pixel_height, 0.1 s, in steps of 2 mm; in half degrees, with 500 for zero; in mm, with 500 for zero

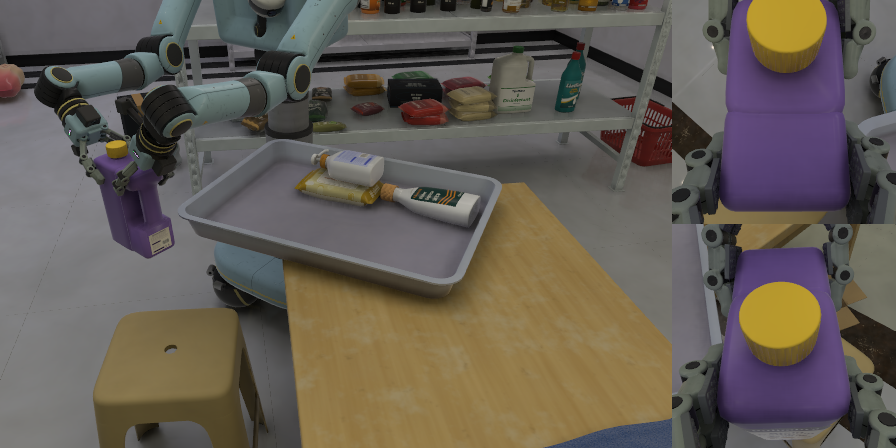R -428 509 1020, 63 59 -52, -64 0 -77, 73. L -380 511 980, -47 78 40, 66 1 75, 72. Camera 1311, 0 52 85, 100 0 0

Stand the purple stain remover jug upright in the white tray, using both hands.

R117161413499500500491 L136172411500500500490
